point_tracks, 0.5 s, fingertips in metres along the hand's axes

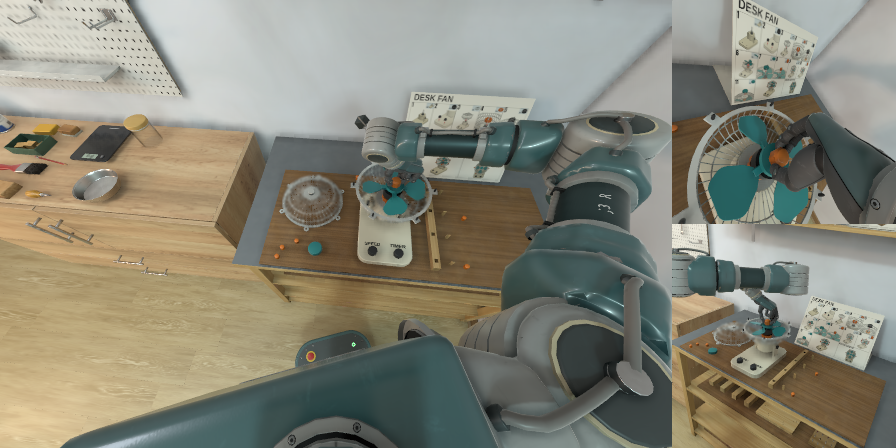R 178 -128 657, 1 49 87, 88 -41 22, 22, tips 17 26 124, 24 62 126, 6 64 126, -10 43 56, -22 41 51. Base. Head -14 60. Camera 723, 0 -49 -87
0: (407.0, 147.3, 0.552)
1: (389.8, 181.9, 0.652)
2: (401.6, 176.6, 0.661)
3 thumb: (0.017, 0.026, 0.124)
4 index: (0.024, 0.062, 0.126)
5 middle: (0.006, 0.064, 0.126)
6 ring: (-0.010, 0.043, 0.056)
7 little: (-0.022, 0.041, 0.051)
base: (0.000, 0.000, 0.000)
head: (-0.236, 1.052)

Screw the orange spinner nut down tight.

0: (406.7, 148.4, 0.552)
1: (394.2, 188.1, 0.643)
2: (397.2, 173.1, 0.670)
3 thumb: (0.016, 0.019, 0.125)
4 index: (0.024, 0.075, 0.125)
5 middle: (0.006, 0.073, 0.126)
6 ring: (-0.010, 0.042, 0.058)
7 little: (-0.021, 0.039, 0.054)
base: (0.000, 0.000, -0.001)
